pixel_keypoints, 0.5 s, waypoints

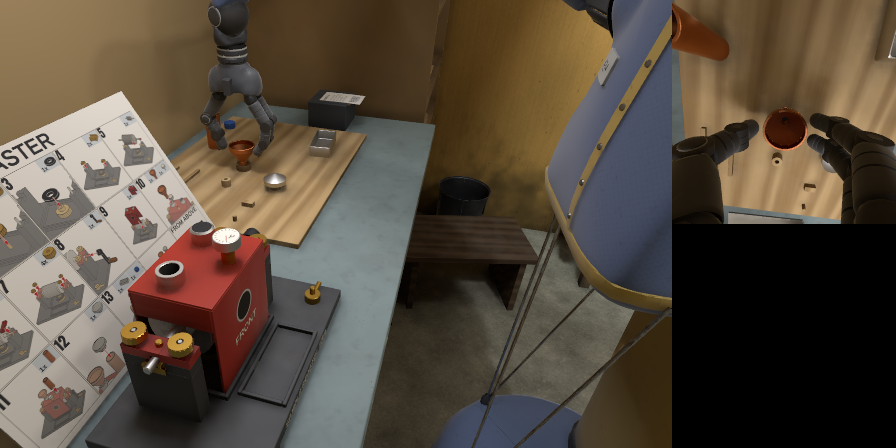R -211 -180 1031, -3 83 55, 99 11 -13, 65, tips 0 -44 176, 15 43 178, -15 43 178. Camera 1293, 3 -84 -55

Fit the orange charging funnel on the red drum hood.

R400298500390375499419379501t500509500i500491500m500491500
